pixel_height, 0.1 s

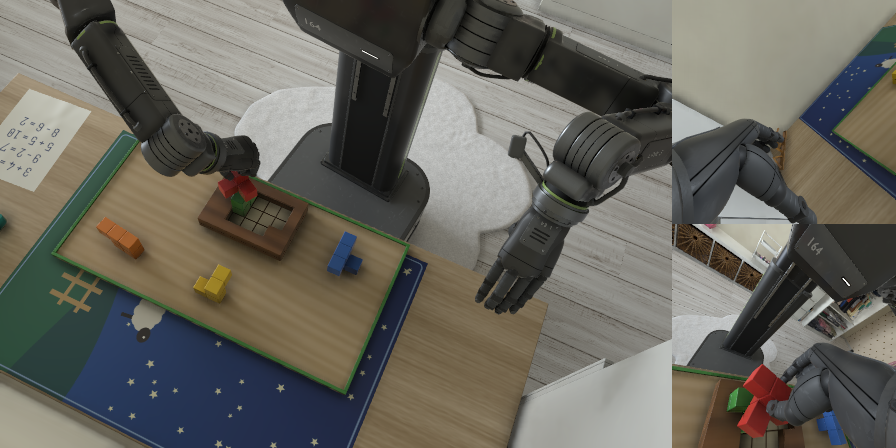R -109 871 528, 1 100 1, 81 -1 58, 11, tips 13 22 105, 13 55 105, 5 37 53, -8 35 48, -18 35 43. L 269 695 282, 0 100 0, 52 0 85, 81, tips 13 10 103, 18 -89 104, 3 -90 105, -11 -90 102, -24 -88 86. Base. Camera 1006, 6 90 44, 100 -7 0

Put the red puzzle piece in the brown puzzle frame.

R252172135500456500489t501511497i501491497m500500501r500500501l500500500 L499268311500500500500 B500500500
